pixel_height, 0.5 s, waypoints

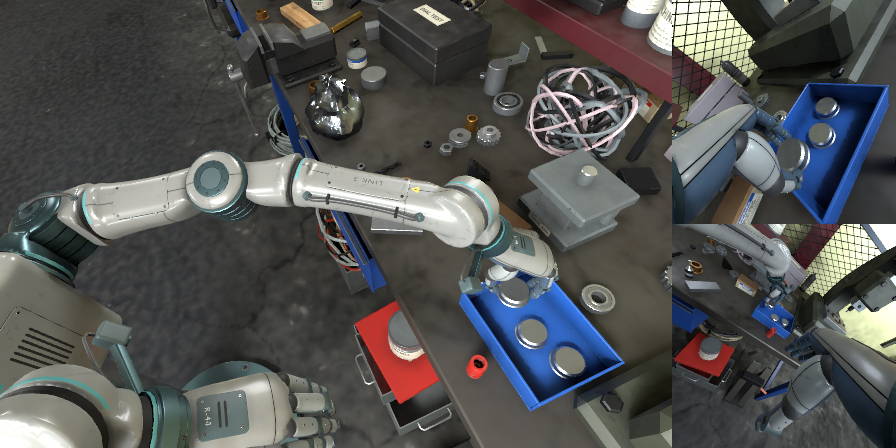R -130 441 64, 0 100 0, 97 0 25, 93, tips 15 -10 122, 21 103 119, 4 105 123, -13 105 119, -28 101 98. L 216 602 268, 3 100 -1, -99 3 10, 43, tips 15 -15 122, 24 -73 123, 6 -73 122, -8 -29 69, -17 -31 61. Camera 683, -12 81 57, 99 14 0

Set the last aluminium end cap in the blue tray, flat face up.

R275414241 L511294046500500500485t501497499i499505499m500503499r500500498l501500501
